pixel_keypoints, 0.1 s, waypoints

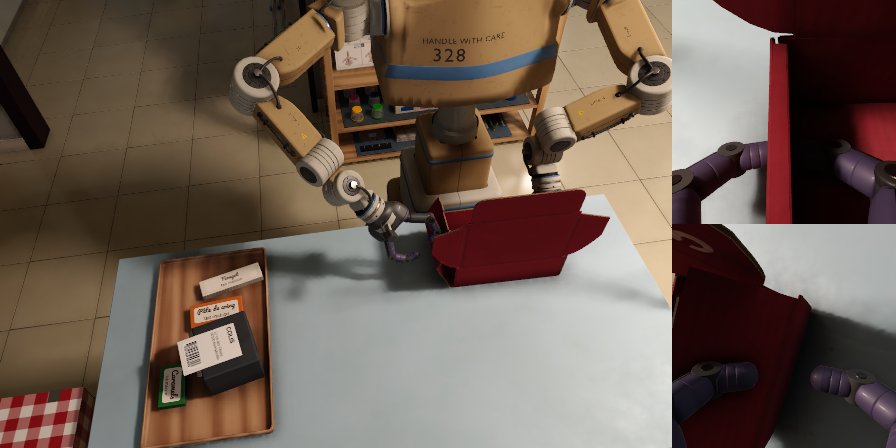R 196 54 1217, 77 53 35, -64 69 35, 33, tips 0 -25 130, 0 25 130. L 481 70 1254, 13 99 8, -99 13 -1, 4, tips 0 10 129, 0 -10 130. Base. Camera 1054, -7 -64 -76

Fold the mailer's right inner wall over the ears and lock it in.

R562487496613516496593544497t500499500i500500500 L709465501711546500718545500t500490494i500518489 B500501500
